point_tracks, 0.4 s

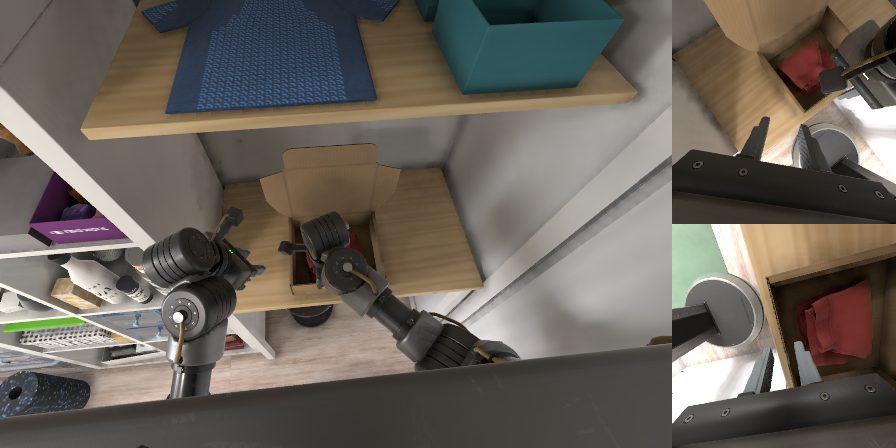R -21 128 768, 0 52 85, -10 -85 52, 30. L -178 81 671, 26 15 95, 73 62 -29, 40. Base. Head -6 57. Camera 823, 0 -53 -85
0: (325.0, 254.5, 0.666)
1: (327.1, 286.1, 0.755)
2: (325.4, 266.7, 0.781)
10: (215.4, 259.2, 0.557)
11: (259.8, 270.8, 0.663)
12: (241.3, 252.3, 0.680)
base: (0.000, 0.000, 0.000)
head: (-0.100, 1.000)

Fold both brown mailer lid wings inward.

0: (337.1, 249.1, 0.629)
1: (334.9, 278.1, 0.728)
2: (332.6, 254.9, 0.750)
10: (213.8, 244.8, 0.555)
11: (258.1, 256.1, 0.664)
12: (238.6, 235.4, 0.678)
head: (-0.103, 1.001)
